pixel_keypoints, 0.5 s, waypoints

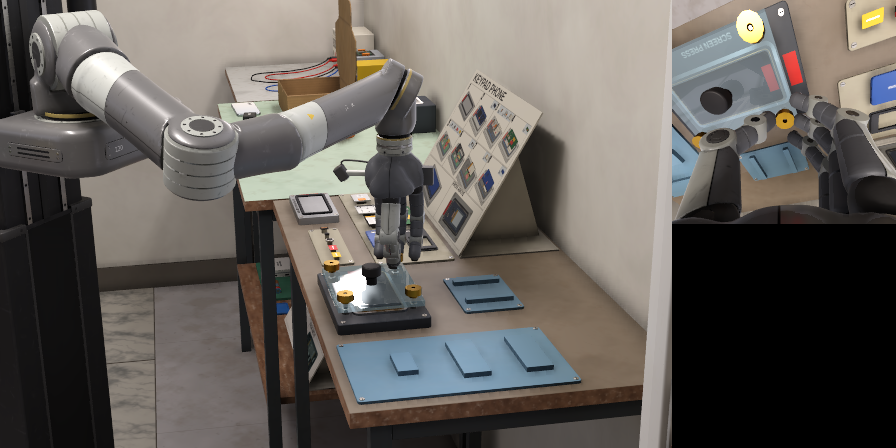R 101 46 1911, 3 95 32, 21 -32 92, 22, tips 0 -22 175, 30 16 177, 0 23 178, -30 17 178. Camera 1523, -2 -95 -32

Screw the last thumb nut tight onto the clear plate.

R557441501556545504560537497t500505498i500500500m500493498r500500500
